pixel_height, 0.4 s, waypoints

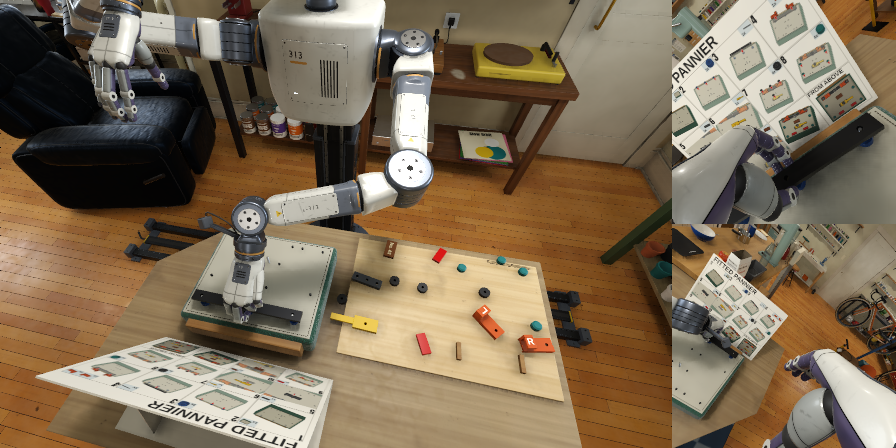R -370 321 570, 0 100 0, -21 0 -98, 96, tips 15 -12 123, 21 106 124, 4 106 125, -13 107 122, -28 104 102. L -208 667 300, 0 100 -1, 21 1 98, 19, tips 15 -31 124, 24 -65 125, 6 -65 125, -10 -43 56, -22 -42 51. Base. Camera 772, 0 78 62, 100 1 0

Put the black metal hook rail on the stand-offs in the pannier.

R146097450 L246304102500500500485t501487496i498506498m500506498r500500500l501501501 B500500500
